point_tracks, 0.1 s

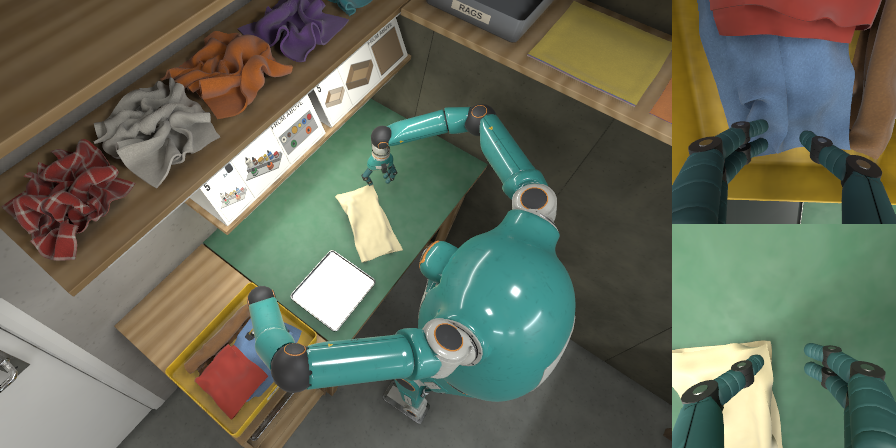R 154 -158 1695, 3 50 87, 96 -27 12, 44, tips 0 -31 146, 12 30 146, -12 30 147. L -192 313 1407, -1 51 86, -78 -54 31, 34, tips 0 26 145, 12 -25 146, -12 -25 147. Base. Camera 1422, 1 -51 -86
0: (379.4, 158.5, 1.591)
1: (369.4, 181.4, 1.692)
2: (386.2, 176.8, 1.699)
3: (0.000, -0.031, 0.146)
4: (0.012, 0.030, 0.146)
5: (-0.012, 0.030, 0.147)
10: (266.1, 314.2, 1.304)
11: (264.2, 322.5, 1.416)
12: (277.4, 333.5, 1.399)
13: (0.000, 0.026, 0.145)
14: (0.012, -0.025, 0.146)
15: (-0.012, -0.025, 0.147)
base: (0.000, 0.000, 0.000)

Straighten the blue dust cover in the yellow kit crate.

0: (379.4, 158.5, 1.591)
1: (369.4, 181.3, 1.691)
2: (386.1, 176.7, 1.699)
3: (0.000, -0.030, 0.145)
4: (0.012, 0.029, 0.146)
5: (-0.012, 0.030, 0.146)
10: (266.6, 315.9, 1.315)
11: (264.5, 323.7, 1.427)
12: (277.9, 334.9, 1.410)
14: (0.012, -0.026, 0.146)
15: (-0.012, -0.025, 0.146)
